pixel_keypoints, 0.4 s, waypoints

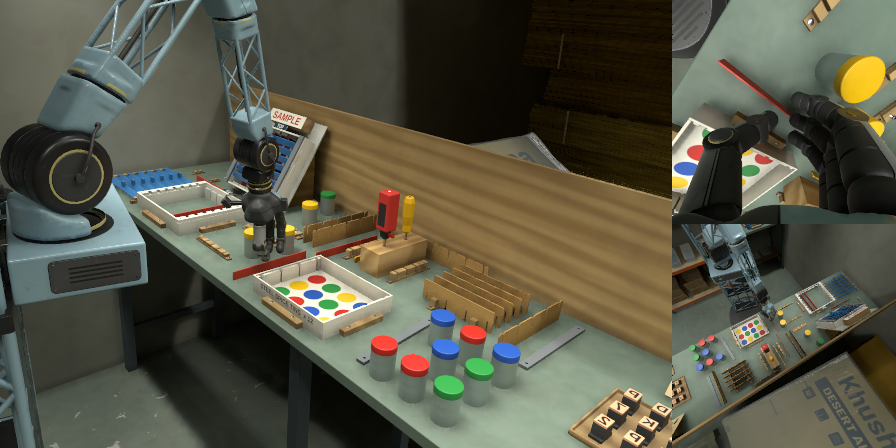R -181 65 1466, 3 86 51, 14 -51 85, 14, tips 0 -20 176, 30 17 178, 0 18 178, -30 17 178. Base. Camera 672, 6 -93 -37

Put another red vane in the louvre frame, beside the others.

R421477494423542494421534489t500500500i500500500m500500500r500500500 B500500500
